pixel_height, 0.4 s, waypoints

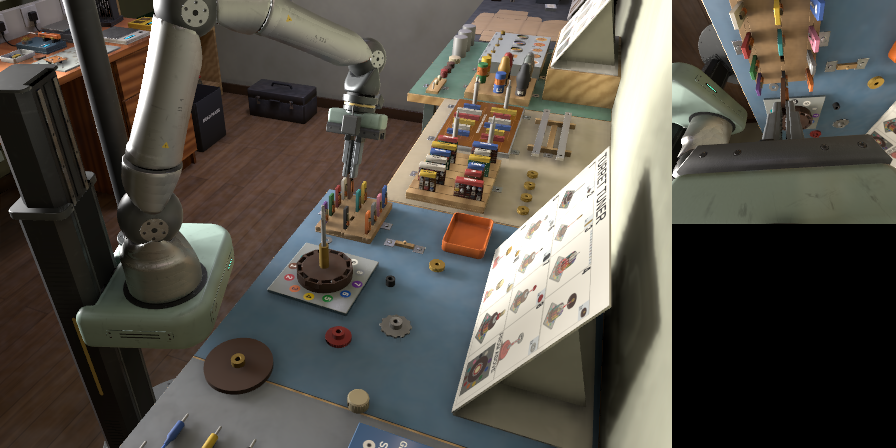R 25 568 1015, -14 93 -35, 93 0 -38, 5. Base. Camera 703, 0 57 82, 100 1 0

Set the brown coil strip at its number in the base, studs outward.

R325183153500503500496 B500500500
